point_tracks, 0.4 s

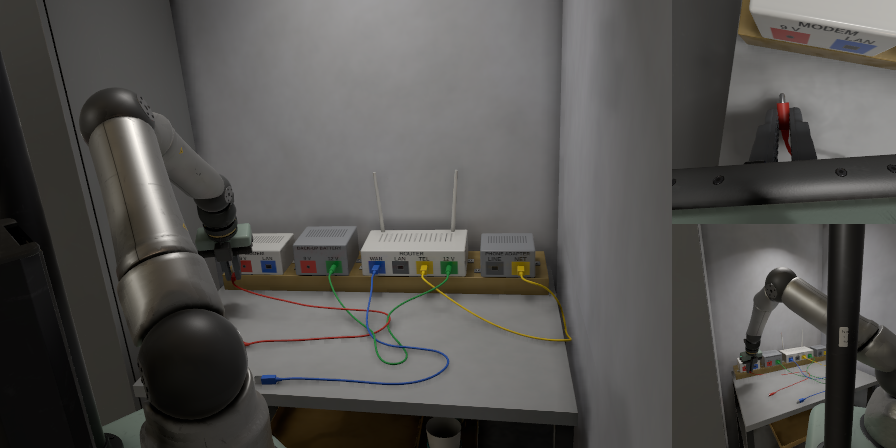R -224 108 1371, 8 76 64, 100 -9 -1, 10. Base. Camera 621, -10 -94 -34
0: (221.5, 231.0, 1.294)
1: (225.4, 273.1, 1.372)
2: (239.1, 271.8, 1.371)
base: (0.000, 0.000, 0.000)

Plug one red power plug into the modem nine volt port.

0: (218.6, 229.5, 1.328)
1: (229.8, 269.9, 1.406)
2: (238.1, 270.0, 1.401)
